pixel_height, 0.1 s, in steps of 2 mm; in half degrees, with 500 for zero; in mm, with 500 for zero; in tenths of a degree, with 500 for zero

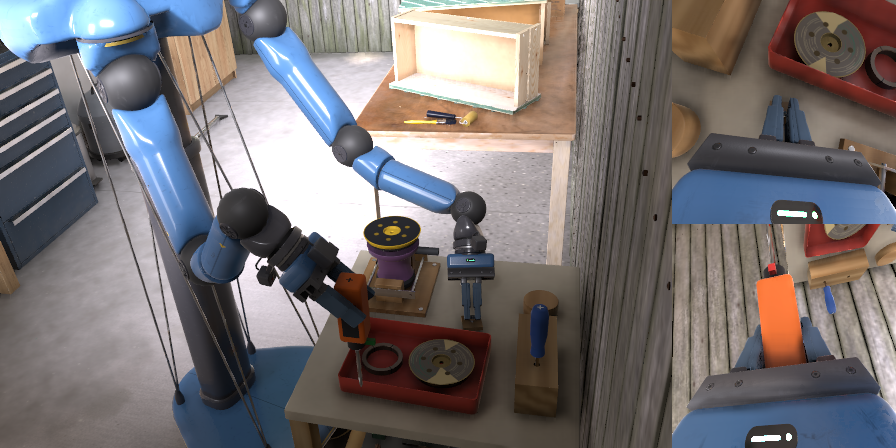R -36 626 796, 70 69 -21, 29 -1 96, 46. L 181 891 1070, -9 71 -70, -99 0 13, 10. Base. Camera 1720, -6 51 86, 99 11 0

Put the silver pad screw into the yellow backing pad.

R358304548500500500490 L471312416500500500490 B500500500
